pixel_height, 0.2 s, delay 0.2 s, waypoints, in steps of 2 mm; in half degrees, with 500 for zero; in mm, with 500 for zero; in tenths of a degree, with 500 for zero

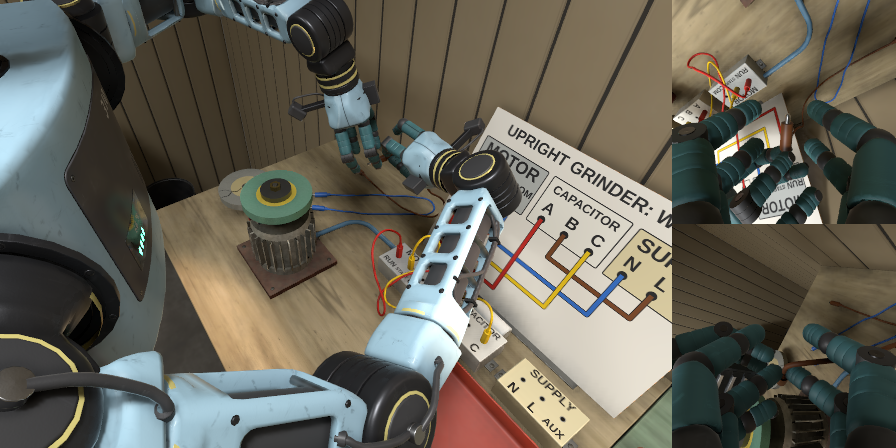R 99 419 583, -38 35 86, 59 81 -7, 29, tips 19 -22 131, 19 23 131, -19 9 128, -19 -9 128. L 43 425 577, 31 95 2, 4 -3 100, 35, tips 19 26 131, 19 -25 131, -19 -25 131, -19 26 131. Base. Camera 1453, -1 72 70, 100 2 0

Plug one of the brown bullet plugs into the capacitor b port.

R420170517497518480499t500500500i500501500m500486492r500514492 L346140514499498516500t500501500i500499500m500500500r500500500 B500500500
